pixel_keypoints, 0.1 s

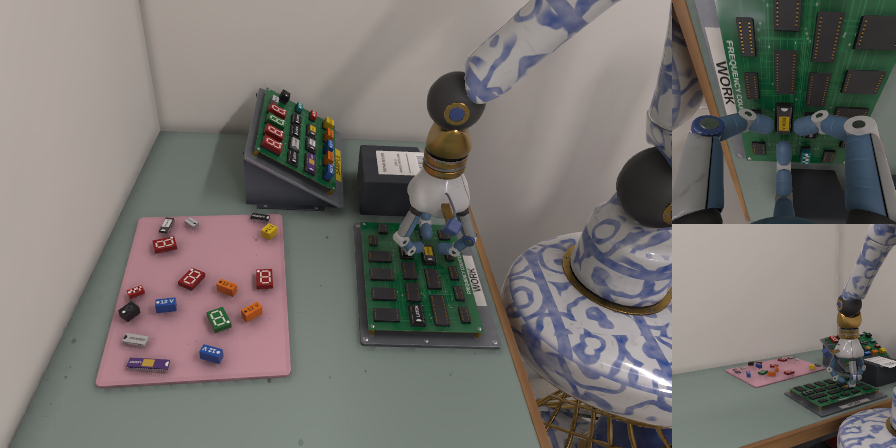R 145 37 856, -3 77 64, -89 -32 34, 25, tips 0 -21 133, 17 11 131, -18 11 132. Base. Camera 594, 6 -77 -63

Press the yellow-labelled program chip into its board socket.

R602440500603539501578527499t500501500i501500501m502499500 B500500500
